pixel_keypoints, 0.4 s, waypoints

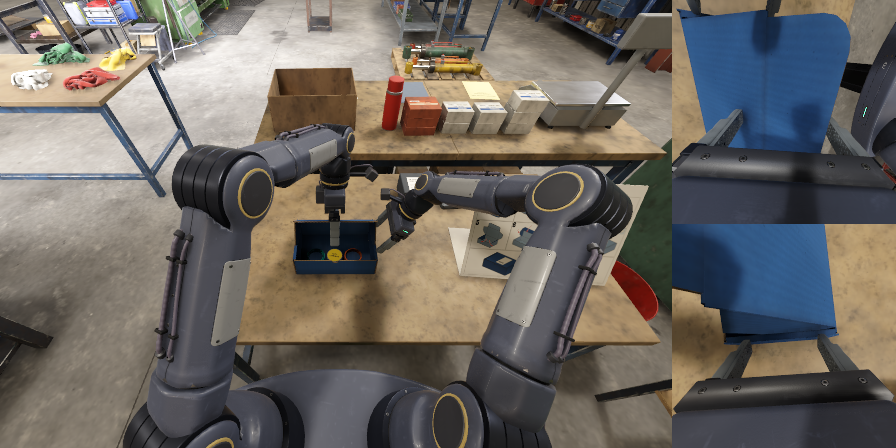R 130 36 817, -49 56 67, 0 -77 64, 89. L -3 9 701, 0 84 54, 0 54 -84, 110. Base. Head 0 50. Camera 737, 0 -64 -77

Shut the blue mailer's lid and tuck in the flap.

R566489516543547513539500519 L513447517513533495511497505 B500500500
